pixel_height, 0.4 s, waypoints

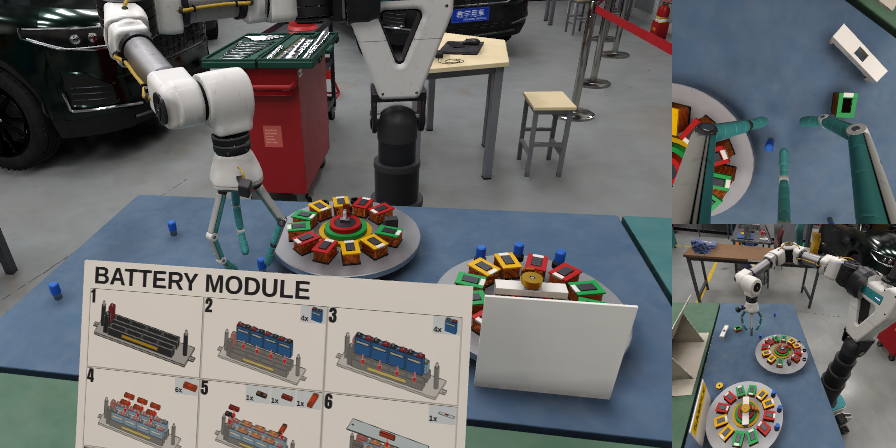R -177 503 773, 0 100 -3, -98 1 17, 55, tips 0 -34 199, 29 17 199, -29 17 199. Base. Camera 573, -2 49 87, 100 4 0

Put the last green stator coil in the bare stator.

R196289054501400502501t500500500i500501500m500500500 B500500500
